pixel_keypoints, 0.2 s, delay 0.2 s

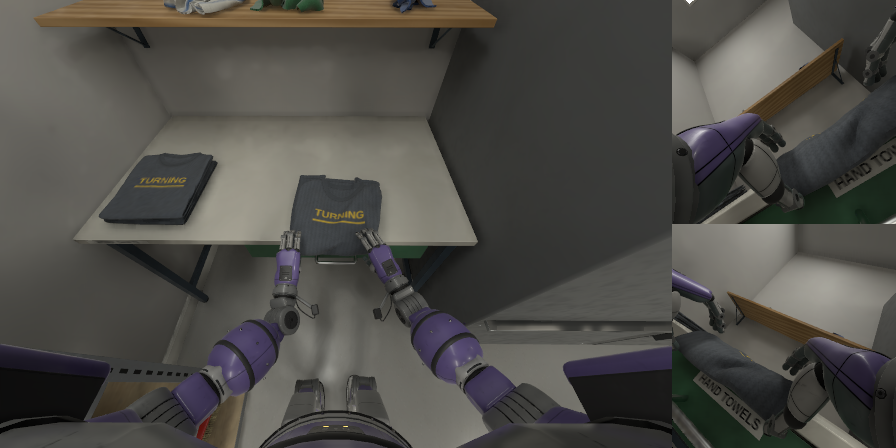R 85 74 701, -37 -30 88, -24 -89 -40, 77, tips 15 3 125, 21 95 126, 4 94 125, -13 94 121. L -120 74 702, 0 -37 93, 0 93 37, 72, tips 15 -5 125, 21 -93 126, 4 -92 125, -12 -95 122. Base. Head 0 54. Camera 1422, 0 -58 -81

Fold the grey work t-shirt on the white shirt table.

R543547518525540512520506518t500502500i500498500m500498500r500496500 L455551518463544517460500513t500504499i500501499m500499500r500502500 B500500500
